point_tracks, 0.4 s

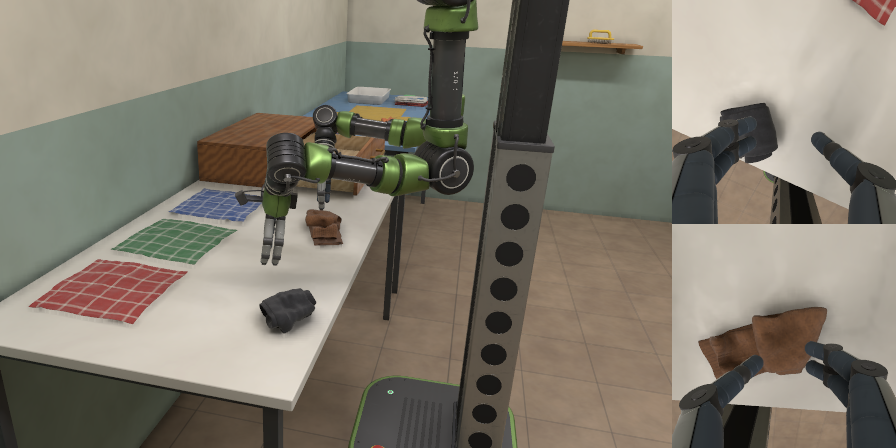R -40 -69 1683, -3 93 37, 6 -36 93, 45, tips 0 -31 146, 12 31 147, -12 31 147. L -143 56 1215, -17 92 34, -15 -37 92, 59, tips 0 39 146, 12 -38 147, -12 -38 146. Base. Camera 642, 3 -93 -37
0: (322.5, 160.7, 1.639)
1: (320.6, 203.5, 1.652)
2: (322.4, 196.4, 1.713)
3: (0.000, -0.031, 0.146)
4: (0.012, 0.031, 0.147)
5: (-0.012, 0.031, 0.147)
10: (275.8, 196.5, 1.174)
11: (267.6, 241.7, 1.252)
12: (269.3, 257.0, 1.179)
13: (0.000, 0.039, 0.146)
14: (0.012, -0.038, 0.147)
15: (-0.012, -0.038, 0.146)
base: (0.000, 0.000, 0.000)

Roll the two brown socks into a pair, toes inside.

0: (324.5, 159.8, 1.678)
1: (321.6, 201.7, 1.677)
2: (324.3, 197.1, 1.740)
3: (0.000, -0.032, 0.146)
10: (275.9, 196.5, 1.174)
11: (267.7, 241.7, 1.252)
12: (269.3, 256.9, 1.179)
